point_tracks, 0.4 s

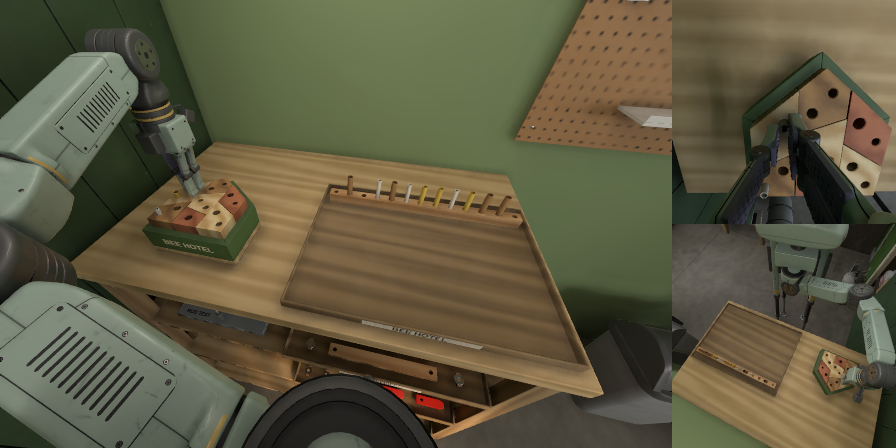R -327 -89 569, 2 71 70, 98 14 -17, 9. Base. Head 2 45. Camera 450, 0 -71 -70
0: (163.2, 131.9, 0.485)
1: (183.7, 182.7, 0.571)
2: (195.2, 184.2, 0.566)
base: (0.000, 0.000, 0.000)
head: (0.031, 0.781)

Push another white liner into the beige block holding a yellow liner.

0: (163.4, 132.5, 0.485)
1: (183.0, 183.0, 0.572)
2: (196.4, 184.7, 0.566)
